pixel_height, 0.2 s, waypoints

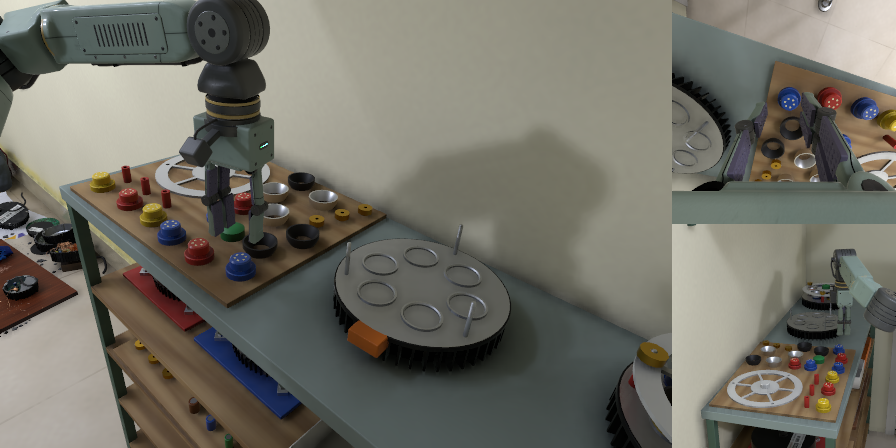R -110 329 552, 0 100 0, -90 0 44, 43. Base. Camera 433, 3 50 86, 100 -7 0

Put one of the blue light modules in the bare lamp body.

R237224097501499500500 B500499500
